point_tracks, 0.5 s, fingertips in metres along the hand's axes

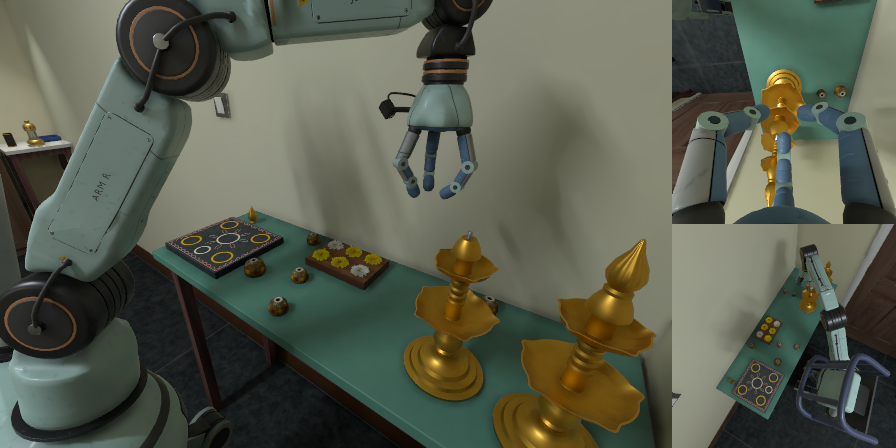R 149 -57 482, 0 92 38, 95 -12 29, 35, tips 0 -27 145, 22 13 144, -21 12 144. Base. Camera 489, 0 -90 -44
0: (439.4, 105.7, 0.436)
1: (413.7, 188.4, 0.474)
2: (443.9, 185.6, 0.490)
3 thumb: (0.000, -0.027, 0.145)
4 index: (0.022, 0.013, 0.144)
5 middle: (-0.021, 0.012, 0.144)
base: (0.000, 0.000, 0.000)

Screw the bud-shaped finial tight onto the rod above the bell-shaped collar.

0: (374.4, 115.1, 0.524)
1: (357.3, 185.5, 0.555)
2: (384.7, 180.1, 0.588)
3 thumb: (0.000, -0.031, 0.146)
4 index: (0.027, 0.016, 0.147)
5 middle: (-0.027, 0.016, 0.147)
